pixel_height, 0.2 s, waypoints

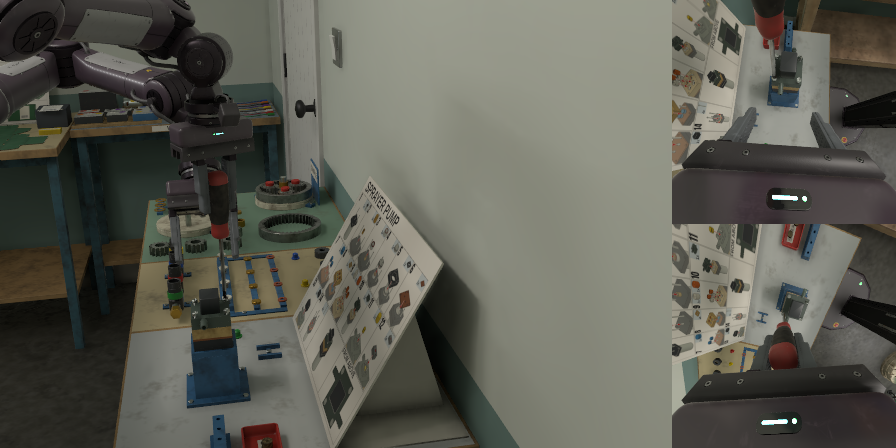R -185 349 1108, 0 100 -1, -85 -1 -52, 29. L -221 458 1184, 10 82 -57, -98 0 -18, 78. Base. Camera 646, -1 33 94, 100 3 0

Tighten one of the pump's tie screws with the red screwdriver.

R216204294500558500471 L206252188 B500500500
